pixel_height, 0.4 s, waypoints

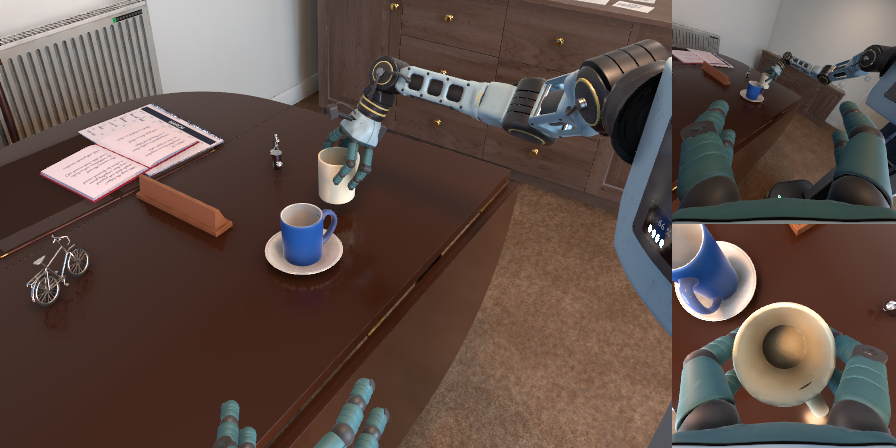R 5 667 1084, -47 86 -19, -38 0 92, 64, tips 18 -39 131, 19 40 131, -19 41 131, -19 -42 131. L -30 468 340, 16 7 99, 92 -38 -12, 112, tips 19 66 131, 19 -66 131, -19 -66 131, -19 66 131. Camera 764, 0 60 80, 100 0 0

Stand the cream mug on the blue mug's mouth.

R328142183500519499486t500515498i500476496m500475496r500524496 L301418296500500500500
